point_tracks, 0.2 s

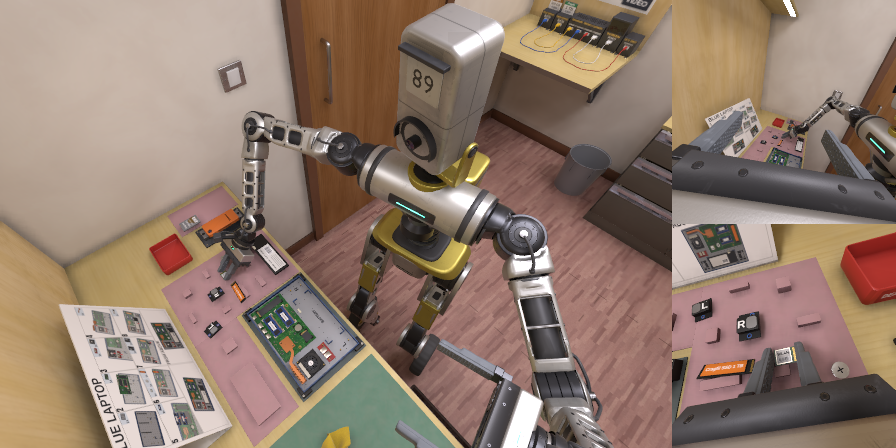R -369 161 1146, -52 80 30, -65 -60 47, 29. L 119 212 450, -81 -40 42, 58 -64 50, 110. Base. Camera 1020, -3 -60 -80
0: (239.5, 243.5, 1.110)
1: (227.4, 276.8, 1.135)
2: (219.9, 266.8, 1.158)
10: (522.8, 448.4, 0.400)
11: (447.3, 344.9, 0.482)
12: (402.8, 433.6, 0.417)
base: (0.000, 0.000, 0.000)

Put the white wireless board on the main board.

0: (239.6, 243.5, 1.111)
1: (227.2, 276.2, 1.137)
2: (220.4, 267.1, 1.158)
10: (522.6, 448.3, 0.400)
11: (447.1, 344.9, 0.482)
12: (402.5, 433.5, 0.417)
